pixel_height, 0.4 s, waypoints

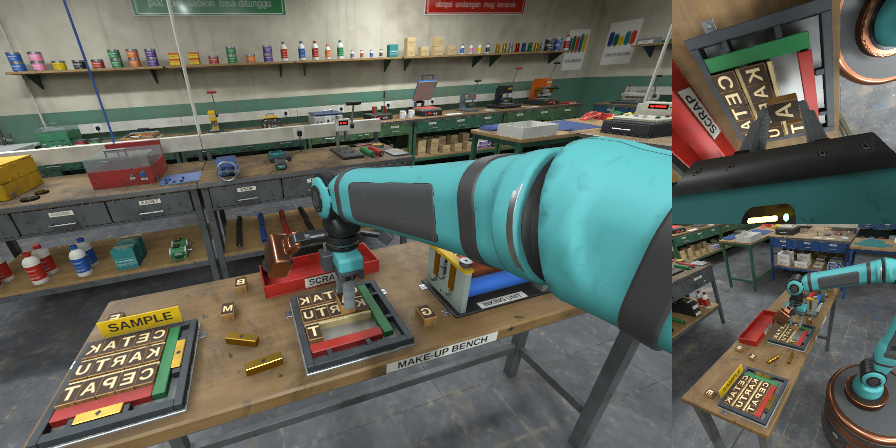R -1 405 504, 1 100 0, 28 0 -96, 41. Camera 498, -2 43 90, 100 5 0

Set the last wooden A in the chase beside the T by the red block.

R327313067500500501492
